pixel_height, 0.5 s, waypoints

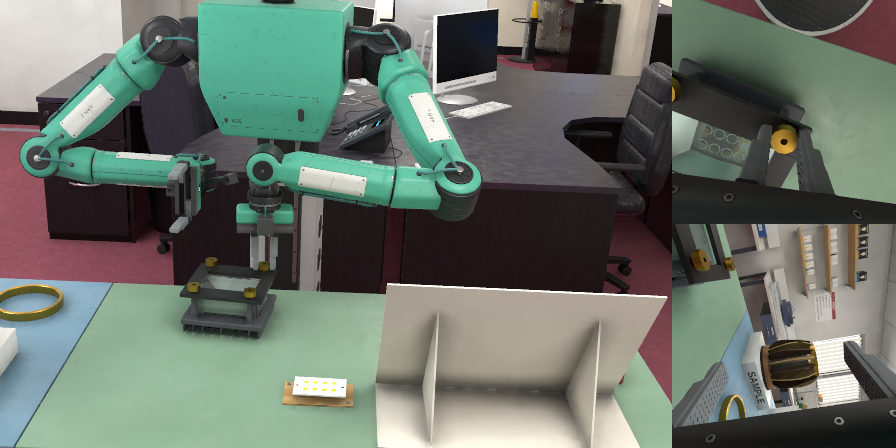R -320 625 1741, -13 0 -99, 0 -100 0, 110. L -118 701 1611, 0 100 0, 99 0 10, 23. Base. Camera 805, 1 35 93, 100 -4 0

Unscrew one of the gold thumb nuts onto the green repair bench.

R174202180 L263261105502378499477 B500500500
